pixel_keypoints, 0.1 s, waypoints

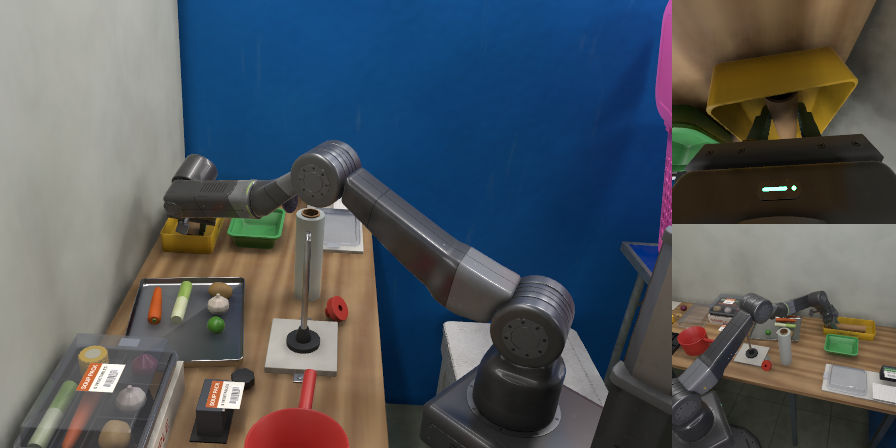R -351 15 1546, -22 52 82, -97 -19 -14, 37. Base. Camera 762, 6 -89 -45

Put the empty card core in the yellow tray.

R358467500370512501342503500 B500500500
